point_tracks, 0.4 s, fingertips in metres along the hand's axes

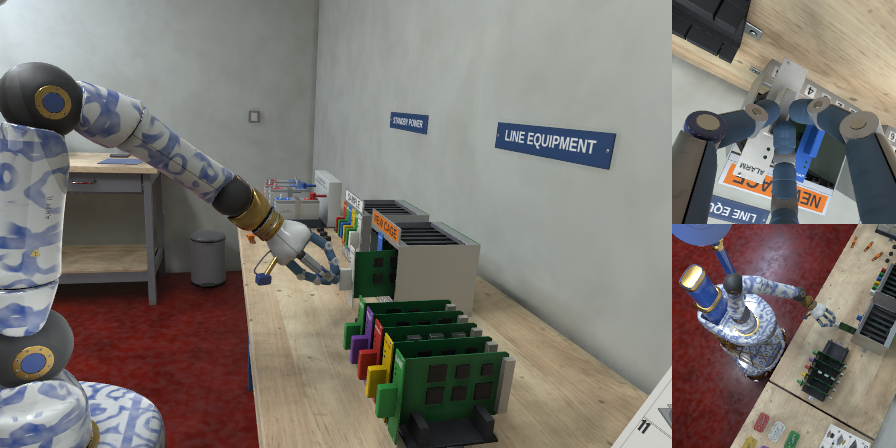R -10 102 946, 71 61 34, -23 -25 94, 8, tips 0 -13 147, 11 7 147, -8 5 145. Base. Camera 432, 5 -97 -25
0: (284.5, 237.9, 0.905)
1: (331.5, 276.9, 0.933)
2: (328.4, 271.9, 0.959)
3 thumb: (0.000, -0.013, 0.147)
4 index: (0.011, 0.007, 0.147)
5 middle: (-0.008, 0.005, 0.145)
base: (0.000, 0.000, 0.000)

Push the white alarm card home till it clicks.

0: (318.4, 237.9, 0.921)
1: (363.1, 275.5, 0.953)
2: (360.2, 271.9, 0.971)
3 thumb: (0.000, -0.005, 0.147)
4 index: (0.004, 0.002, 0.147)
5 middle: (-0.005, 0.003, 0.147)
